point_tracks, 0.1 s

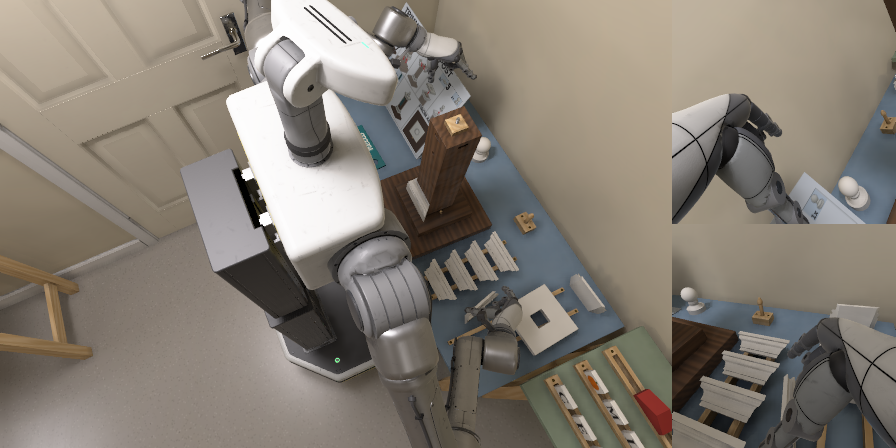R 418 207 1205, -25 -18 95, 90 -41 16, 73, tips 9 -10 133, 16 112 134, 7 47 80, -11 43 71. L 323 -406 1210, 44 39 81, -88 -2 48, 71, tips 9 10 133, 17 -108 136, 7 -47 80, -11 -44 71. Base. Camera 1997, -8 -36 -93
0: (513.9, 313.8, 1.090)
1: (471.8, 305.0, 1.197)
2: (500.2, 290.3, 1.212)
3: (0.009, -0.010, 0.133)
4: (0.016, 0.112, 0.134)
5: (0.007, 0.047, 0.080)
6: (-0.011, 0.043, 0.071)
10: (441.0, 45.9, 1.113)
11: (435.0, 79.3, 1.232)
12: (468.0, 74.6, 1.188)
13: (0.009, 0.010, 0.133)
14: (0.017, -0.108, 0.136)
15: (0.007, -0.047, 0.080)
16: (-0.011, -0.044, 0.071)
base: (0.000, 0.000, 0.000)

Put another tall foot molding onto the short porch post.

0: (518.0, 316.2, 1.092)
1: (473.8, 308.0, 1.194)
2: (499.9, 289.2, 1.211)
10: (440.9, 45.8, 1.113)
11: (434.9, 79.3, 1.232)
12: (468.1, 74.6, 1.188)
13: (0.008, 0.010, 0.133)
14: (0.017, -0.112, 0.134)
15: (0.007, -0.047, 0.079)
16: (-0.011, -0.043, 0.071)
